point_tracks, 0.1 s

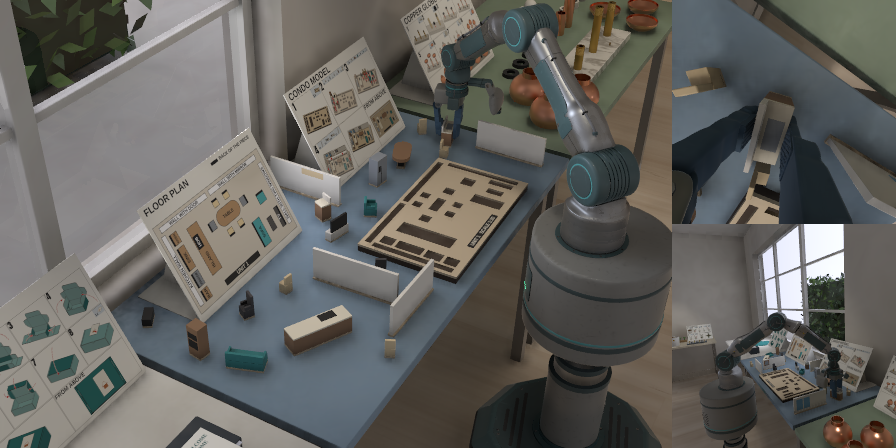R 345 -268 2825, 1 81 59, 96 15 -24, 29. Base. Camera 1463, -1 -81 -58
0: (454.9, 95.6, 2.755)
1: (444.2, 130.8, 2.831)
2: (460.8, 133.0, 2.819)
base: (0.000, 0.000, 0.000)

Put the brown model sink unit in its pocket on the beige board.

0: (455.0, 89.1, 2.739)
1: (445.3, 124.8, 2.814)
2: (460.0, 126.6, 2.805)
